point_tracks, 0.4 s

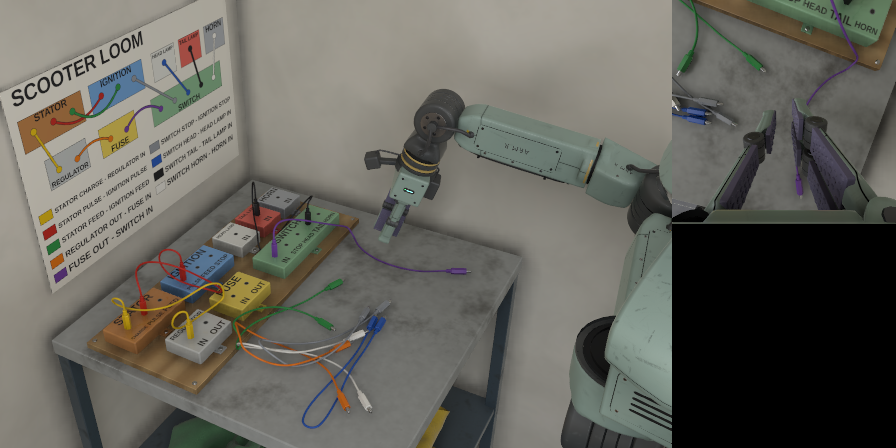R 91 9 1398, -29 73 62, 18 -59 78, 17. Base. Camera 892, -1 -83 -56
0: (410.6, 176.0, 1.323)
1: (385.2, 234.3, 1.383)
2: (387.9, 221.8, 1.412)
base: (0.000, 0.000, 0.000)

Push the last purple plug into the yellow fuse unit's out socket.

0: (440.5, 179.2, 1.349)
1: (434.1, 242.5, 1.402)
2: (433.0, 230.7, 1.432)
